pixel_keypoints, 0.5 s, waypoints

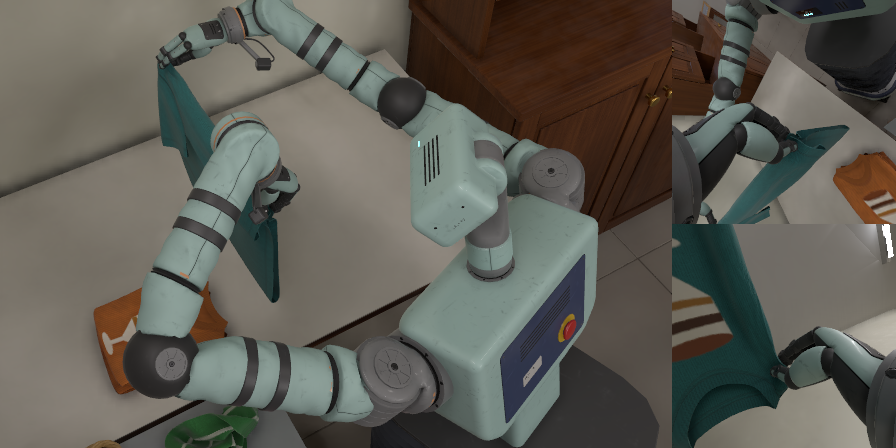R -296 -284 1420, -80 44 41, -44 4 -90, 1, tips 15 36 103, 18 50 105, 8 48 105. L -109 -23 1227, -41 51 76, -77 24 -59, 0, tips 16 -37 103, 18 -49 106, 6 -45 104. Base. Camera 1331, 1 -60 -80

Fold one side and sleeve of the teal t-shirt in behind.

R381202498334257496328255500t503534477i498473485m497486492 L457410498420479497433473499t503466477i498529484m498511493 B500500500
